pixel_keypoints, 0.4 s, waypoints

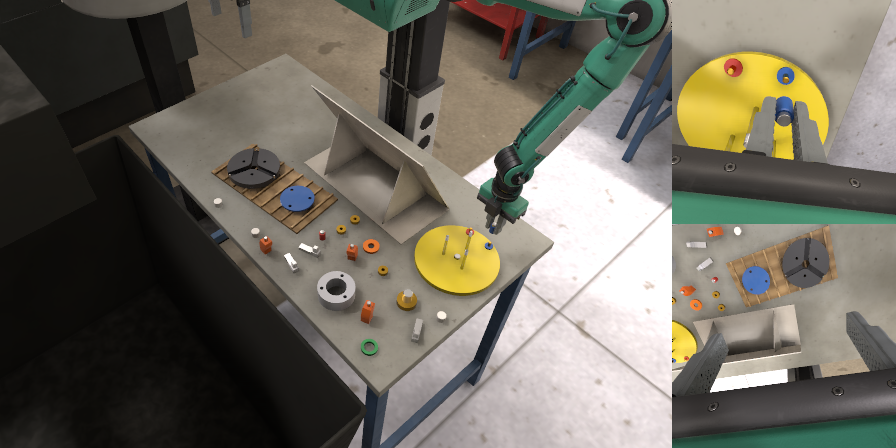R -228 -444 1194, 1 64 76, -65 -58 49, 110. L 399 6 1385, 1 65 76, 65 58 -50, 16. Base. Camera 2023, -1 -65 -76

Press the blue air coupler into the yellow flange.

R386126500 L667466519659516521653510515 B500500500
